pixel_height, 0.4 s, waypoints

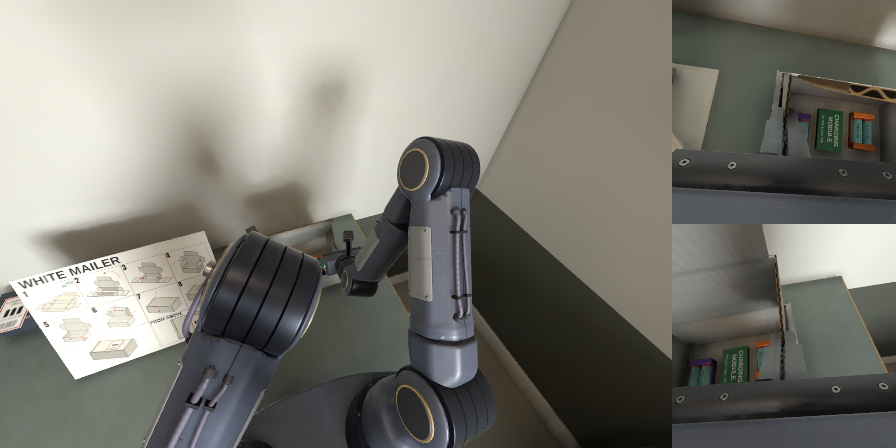R -3 648 492, -26 52 81, 96 3 28, 2. L -199 636 438, -24 76 60, 91 -3 40, 2. Base. Camera 789, 0 73 68, 100 0 0

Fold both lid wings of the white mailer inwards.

R335254120519497504498 L268268133518503509524 B500500500
